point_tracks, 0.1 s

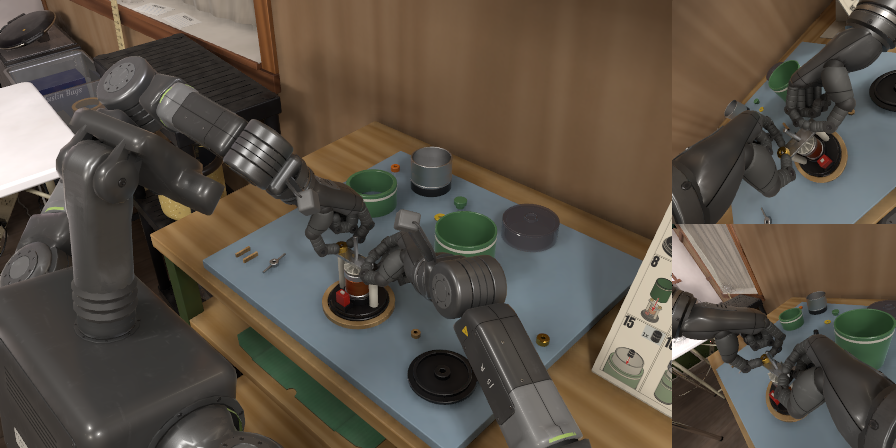R 40 65 996, -73 32 60, 35 -58 74, 0, tips 19 40 105, 19 53 106, 6 43 71, -10 41 64, -22 39 58. L 9 40 1030, 6 81 59, -87 33 -37, 5, tips 19 -33 107, 18 -61 108, 7 -45 63, -10 -41 57, -22 -41 51. Base. Camera 745, -6 -81 -59
0: (429.6, 242.3, 0.924)
1: (360.3, 271.8, 0.989)
2: (364.6, 263.2, 1.004)
3: (0.019, 0.040, 0.105)
4: (0.019, 0.053, 0.106)
5: (0.006, 0.043, 0.071)
6: (-0.010, 0.041, 0.064)
7: (-0.022, 0.039, 0.058)
10: (336.3, 182.5, 0.959)
11: (333.9, 252.3, 1.025)
12: (348.1, 246.7, 1.034)
13: (0.019, -0.033, 0.107)
14: (0.018, -0.061, 0.108)
15: (0.007, -0.045, 0.063)
16: (-0.010, -0.041, 0.057)
17: (-0.022, -0.041, 0.051)
base: (0.000, 0.000, 0.000)

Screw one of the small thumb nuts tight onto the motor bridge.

0: (430.1, 247.0, 0.930)
1: (360.9, 276.5, 0.993)
2: (365.3, 267.8, 1.008)
3: (0.017, 0.038, 0.106)
4: (0.018, 0.056, 0.108)
5: (0.006, 0.043, 0.072)
10: (336.4, 182.2, 0.962)
11: (334.7, 250.7, 1.030)
12: (347.2, 247.5, 1.034)
13: (0.019, -0.054, 0.093)
14: (0.023, -0.040, 0.093)
15: (0.007, -0.044, 0.063)
16: (-0.010, -0.043, 0.056)
17: (-0.021, -0.041, 0.052)
